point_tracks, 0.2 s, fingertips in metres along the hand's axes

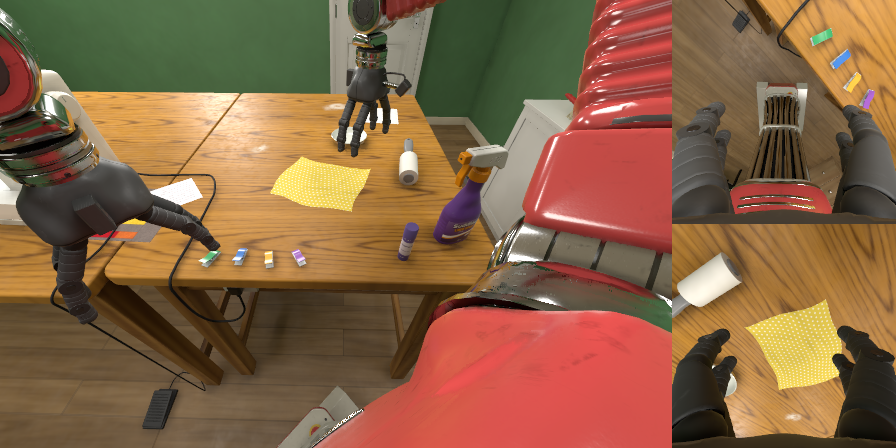R 68 -208 604, 0 70 71, -60 57 -56, 121, tips 18 -69 147, 18 68 147, -18 68 147, -18 -68 147. L -241 54 330, 0 70 72, 72 -49 48, 126, tips 18 74 147, 18 -74 147, -18 -74 147, -18 74 147. Camera 441, 0 -70 -72
0: (368.2, 80.3, 0.519)
1: (378.6, 125.3, 0.643)
2: (346.5, 147.6, 0.565)
3 thumb: (0.018, -0.069, 0.147)
4 index: (0.018, 0.068, 0.147)
5 middle: (-0.018, 0.068, 0.147)
6 ring: (-0.018, -0.068, 0.147)
10: (84.4, 192.6, 0.244)
11: (204.4, 235.7, 0.365)
12: (82.2, 301.0, 0.294)
13 thumb: (0.018, 0.074, 0.147)
14 index: (0.018, -0.074, 0.147)
15 middle: (-0.018, -0.074, 0.147)
16 ring: (-0.018, 0.074, 0.147)

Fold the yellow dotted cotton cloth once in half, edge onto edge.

0: (365.8, 80.6, 0.537)
1: (371.3, 124.6, 0.660)
2: (350.8, 145.4, 0.585)
3 thumb: (0.018, -0.059, 0.147)
4 index: (0.018, 0.058, 0.147)
5 middle: (-0.018, 0.058, 0.147)
6 ring: (-0.018, -0.058, 0.147)
10: (84.0, 192.8, 0.243)
11: (204.1, 235.8, 0.365)
12: (81.9, 301.2, 0.294)
